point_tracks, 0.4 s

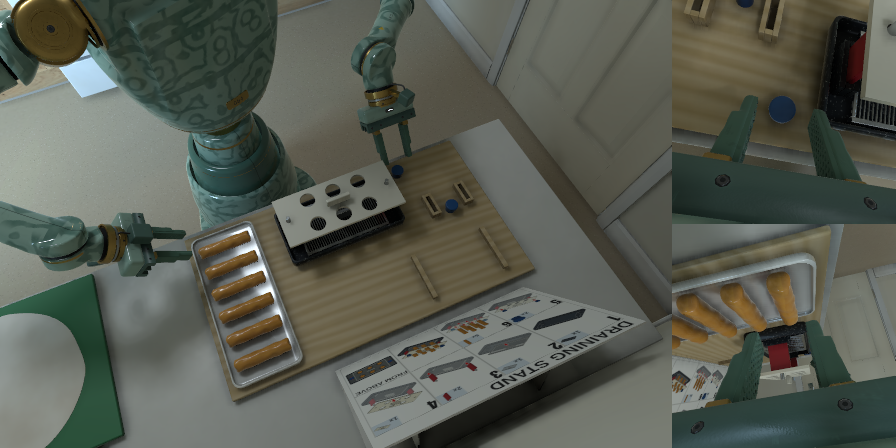R -305 42 899, 68 5 73, -40 -82 42, 39. L 134 -153 1015, 28 86 42, -92 36 -15, 46. Base. Camera 912, -3 -45 -89
0: (117.9, 243.1, 0.811)
1: (184.3, 256.7, 0.887)
2: (176.7, 231.8, 0.912)
10: (382.6, 101.4, 0.964)
11: (381.8, 159.2, 1.010)
12: (408.3, 149.1, 1.019)
base: (0.000, 0.000, 0.000)

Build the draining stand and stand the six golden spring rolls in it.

0: (117.9, 243.2, 0.811)
1: (184.3, 256.7, 0.887)
2: (176.7, 231.9, 0.912)
10: (383.2, 108.5, 0.975)
11: (382.3, 165.4, 1.021)
12: (408.6, 155.3, 1.030)
